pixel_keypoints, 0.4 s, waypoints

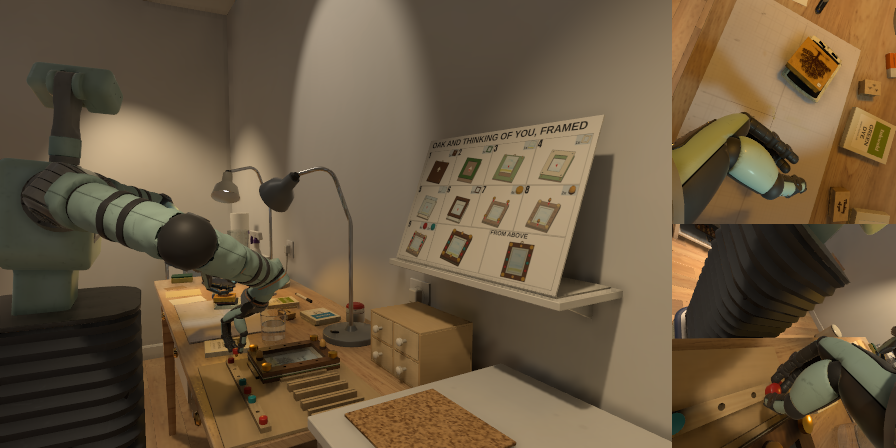R -238 291 990, 1 100 9, -87 -3 48, 10, tips 13 24 104, 18 48 105, 3 46 105. L -354 212 1410, 88 39 27, 46 -83 -31, 13, tips 10 -16 105, 17 -43 105, 3 -42 105. Base. Camera 445, -1 -100 -9

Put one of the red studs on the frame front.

R433598503437674502432671503t500509498i499494498m500498499 L360574500395589501393597499t500500500i500501500m500501500 B500500500
